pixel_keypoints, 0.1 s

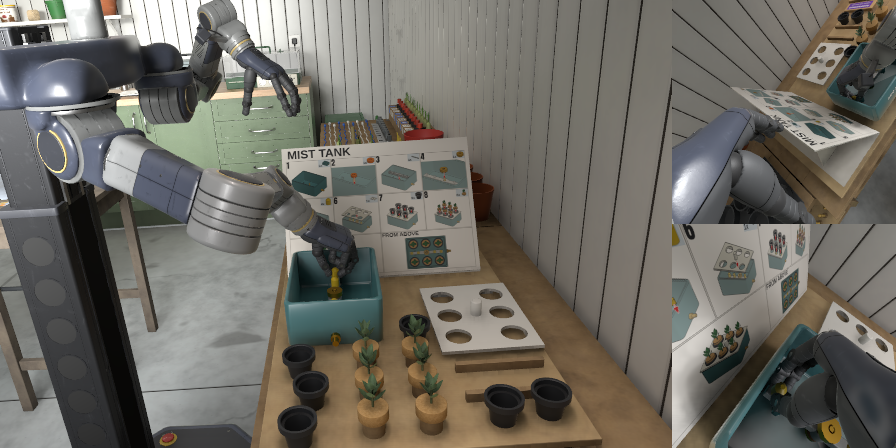R -3 93 1104, 3 85 52, 98 -12 14, 7, tips 14 36 124, 24 58 126, 6 58 125, -10 43 56, -22 41 51. L -154 -256 1221, 6 93 36, -91 -9 40, 96, tips 15 12 123, 21 -106 124, 4 -106 125, -13 -107 122, -28 -104 102. Base. Camera 560, -6 -93 -37

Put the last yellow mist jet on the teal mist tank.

R495491500493567500502565499t501507498i500496499m500497499r500499500l501500500 L426248500 B500500500
